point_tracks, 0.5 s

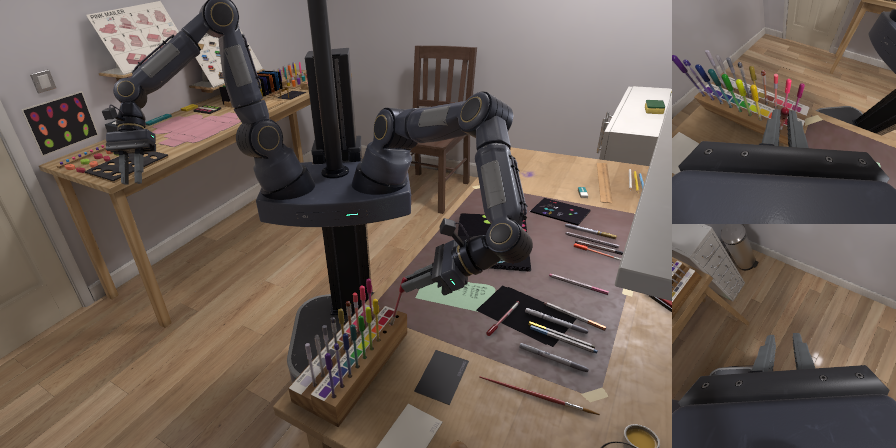R -519 -114 1209, 6 99 -11, -99 7 8, 24. L 154 125 1004, -76 41 49, 25 -52 82, 10. Base. Camera 820, -10 -85 -51
0: (130.2, 132.2, 1.222)
1: (139.0, 177.5, 1.207)
2: (122.3, 178.7, 1.211)
10: (459.0, 261.0, 0.945)
11: (409.0, 278.0, 1.017)
12: (407.3, 286.8, 0.992)
base: (0.000, 0.000, 0.000)

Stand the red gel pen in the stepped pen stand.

0: (130.0, 132.2, 1.222)
1: (138.8, 177.5, 1.207)
2: (122.2, 178.8, 1.211)
10: (434.2, 256.0, 0.954)
11: (394.4, 283.2, 1.027)
12: (393.0, 289.1, 1.011)
